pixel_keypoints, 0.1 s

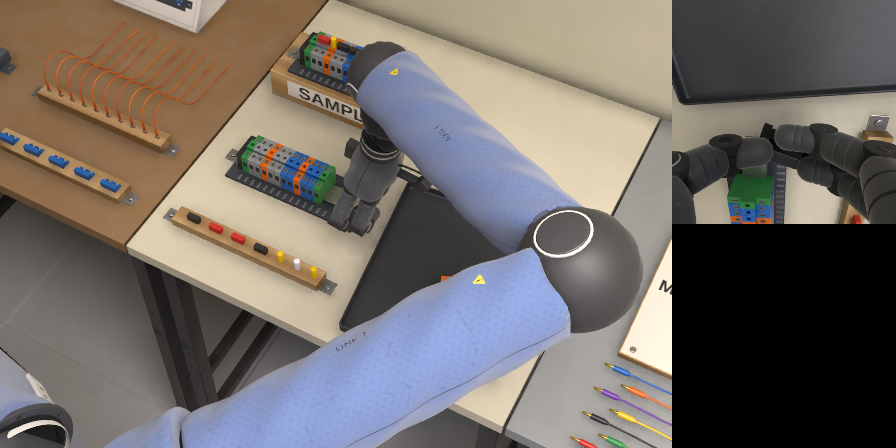R 45 -20 1629, -9 50 86, -52 72 -47, 10, tips 0 -21 159, 15 2 157, -15 22 161. Base. Camera 2181, -2 -60 -80

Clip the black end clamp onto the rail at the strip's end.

R529391514520447511515462514t500508495i500500499m500488495 B500500500
